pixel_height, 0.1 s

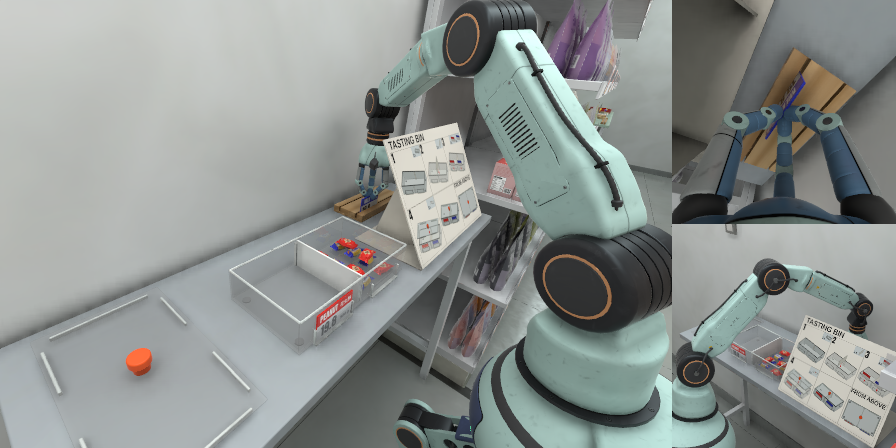R 128 348 864, 0 100 -1, -78 1 63, 1, tips 0 -10 147, 7 5 146, -6 5 146. Base. Camera 413, 4 47 88, 100 -8 0

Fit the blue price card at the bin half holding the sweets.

R369188079500500500503t500516491i482489488m517489487 B500500500
